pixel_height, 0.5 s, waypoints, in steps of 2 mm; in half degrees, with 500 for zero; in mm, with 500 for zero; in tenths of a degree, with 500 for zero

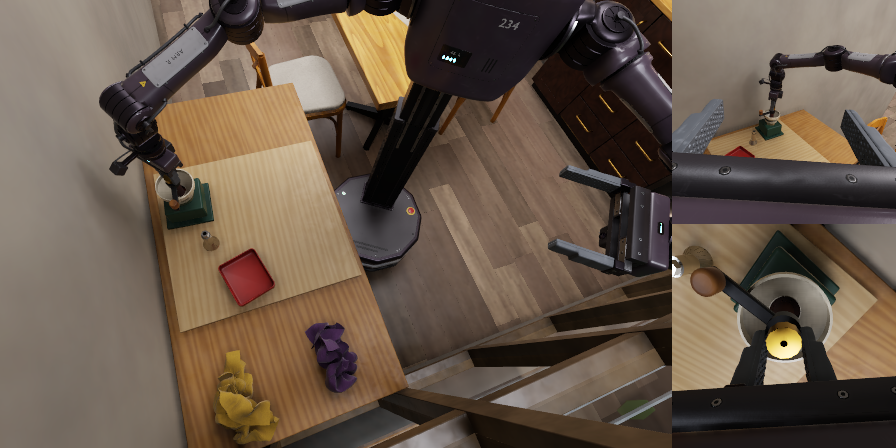R -365 837 481, 0 100 0, -86 0 50, 30. L 369 390 207, -93 7 36, 35 -7 93, 110. Base. Camera 1852, 10 91 39, 99 -11 0

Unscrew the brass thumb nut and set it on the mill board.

R168174511500500501471 L565207731500500500500 B500500500
